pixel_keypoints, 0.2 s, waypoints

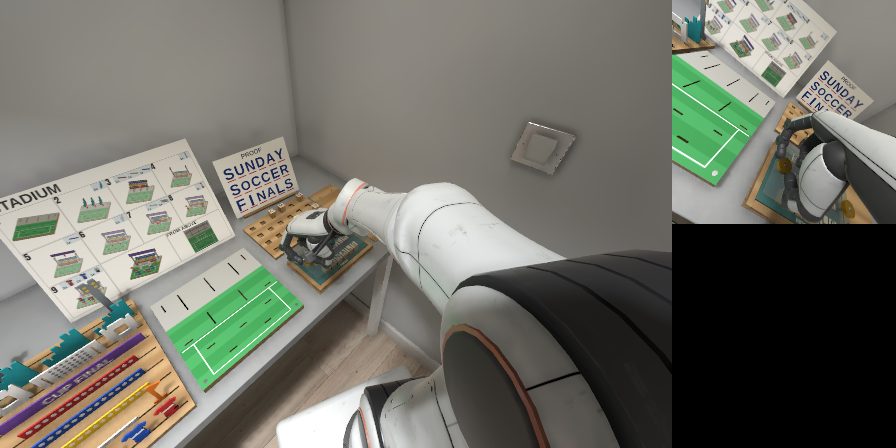R -67 101 751, 0 72 70, -72 -48 50, 2, tips 8 50 155, 40 83 156, 9 63 98, -14 59 88, -31 58 80. Camera 637, 0 -72 -70

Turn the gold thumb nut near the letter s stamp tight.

R470508501477562498470552503t504493500i497506500m500500500r500500499l500500500
